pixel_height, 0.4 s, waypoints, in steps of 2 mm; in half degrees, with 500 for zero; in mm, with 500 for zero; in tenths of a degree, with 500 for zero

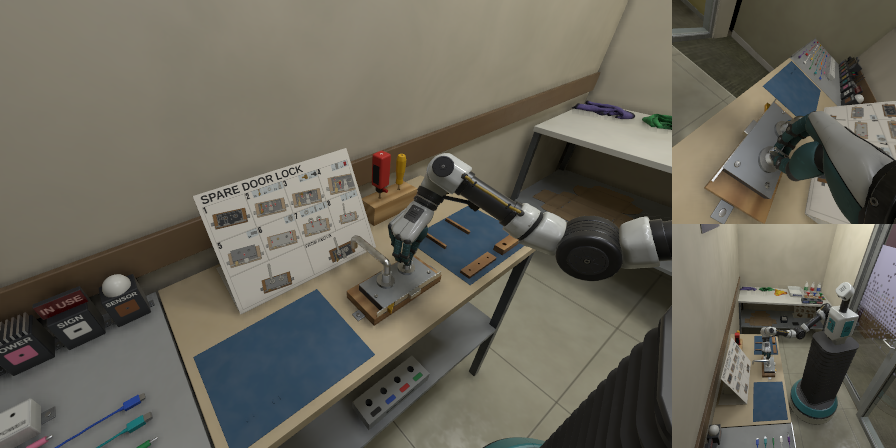R 162 567 592, -5 100 -1, -75 -4 -66, 3, tips 15 37 124, 24 56 125, 7 54 125, -10 42 56, -22 42 51. Base. Camera 1452, -2 61 79, 100 3 0

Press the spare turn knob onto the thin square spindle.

R406261436500500499497t501514495i499496498m498493497r500500501l500500500 B500500500
